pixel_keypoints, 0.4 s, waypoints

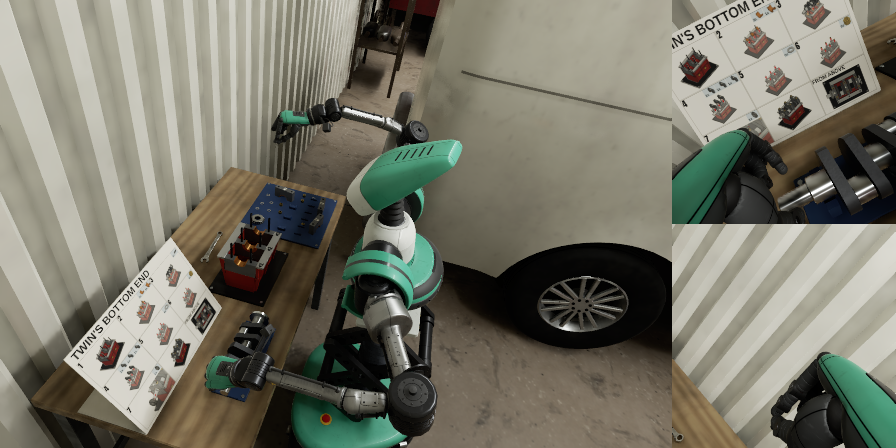R -207 -294 1430, -59 63 50, -80 -38 -46, 0, tips 14 37 123, 19 48 125, 7 44 68, -10 42 61, -22 40 55. L -280 394 1067, -8 59 81, 96 26 -10, 25, tips 15 -19 125, 15 -74 125, 7 -43 74, -10 -40 66, -21 -39 59. Base. Camera 1112, 14 -76 -63

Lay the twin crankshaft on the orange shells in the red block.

R456353530445402509437396513t500503500i499503500m500500500r500500500l500499500 L385703501399727501385721500t500500500i500500499m499500500r500500500l500500500 B500500500
